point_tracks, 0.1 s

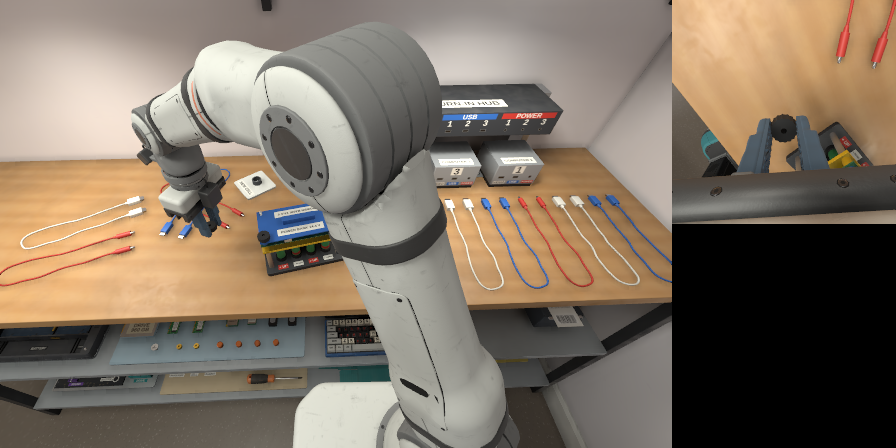R -254 3 625, -1 66 75, 35 -70 62, 23. Base. Camera 582, 0 -67 -74
0: (188.8, 178.8, 0.535)
1: (202.8, 232.0, 0.611)
2: (215.6, 217.2, 0.638)
base: (0.000, 0.000, 0.000)

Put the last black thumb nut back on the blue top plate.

0: (193.7, 166.7, 0.522)
1: (212.9, 222.4, 0.599)
2: (215.4, 208.4, 0.624)
